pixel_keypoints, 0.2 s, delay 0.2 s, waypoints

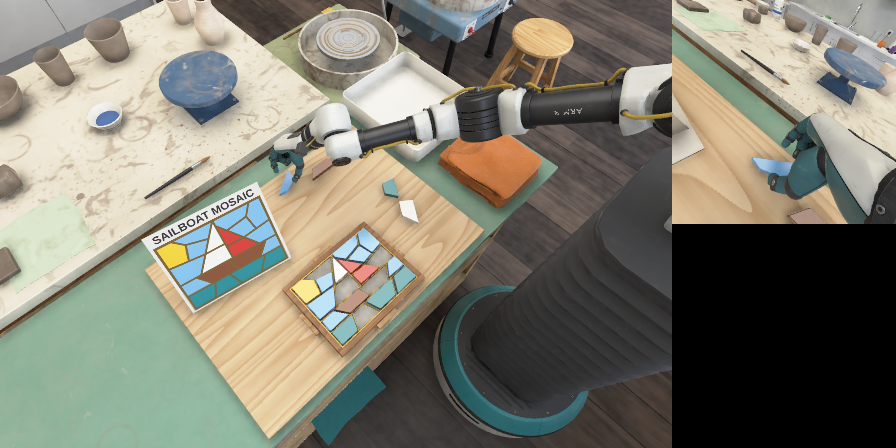R -133 -134 1063, -15 68 72, -87 -44 23, 27, tips 15 18 124, 15 76 125, 6 43 74, -10 40 66, -21 39 59. Base. Camera 924, -1 -49 -87

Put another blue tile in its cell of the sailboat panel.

R452366501455427502443419501t500500500i500499500m500500500r500500500l501500500 B500500500
